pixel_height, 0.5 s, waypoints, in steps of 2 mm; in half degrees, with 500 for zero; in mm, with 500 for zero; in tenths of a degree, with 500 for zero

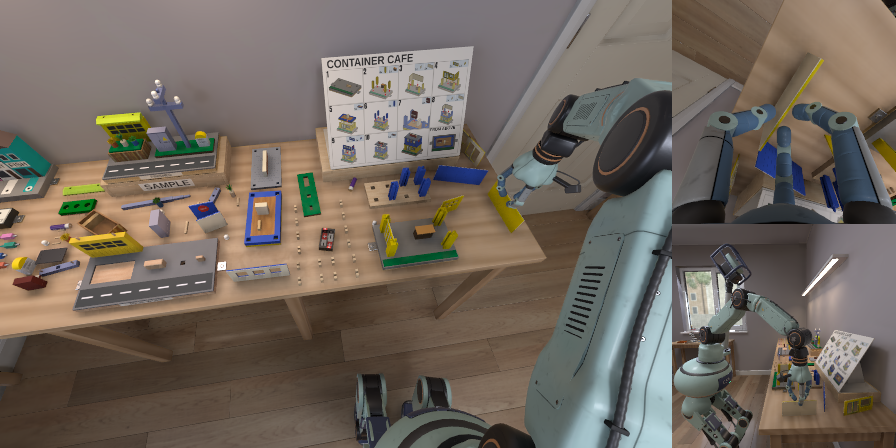R 474 615 478, -1 100 0, -98 -1 -18, 23, tips 0 -19 147, 17 10 146, -17 10 147. Base. Camera 1448, 0 84 54, 100 0 0

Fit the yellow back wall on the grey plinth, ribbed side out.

R508199410500500500501t500500500i500500500m500500500
